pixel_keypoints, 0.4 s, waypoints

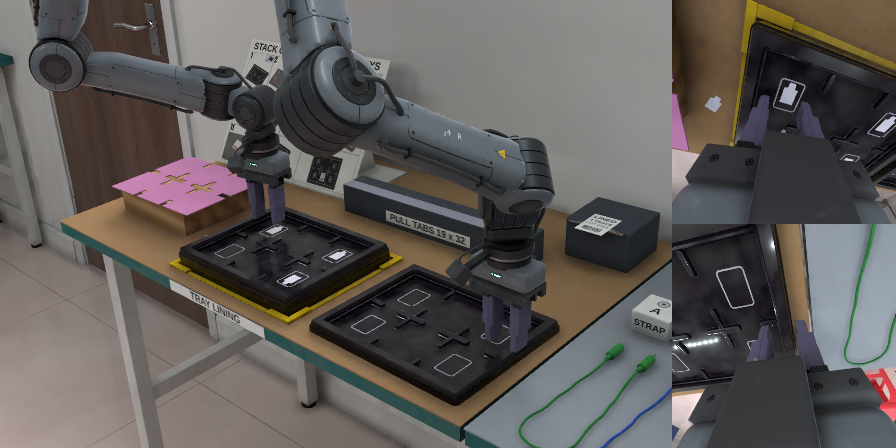R 241 158 1235, 6 90 42, 69 27 -67, 32. L -128 -21 1650, 7 90 43, 80 21 -57, 38. Base. Camera 732, -7 -90 -42

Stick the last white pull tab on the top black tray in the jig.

R669553500 L415390501436480504407475498
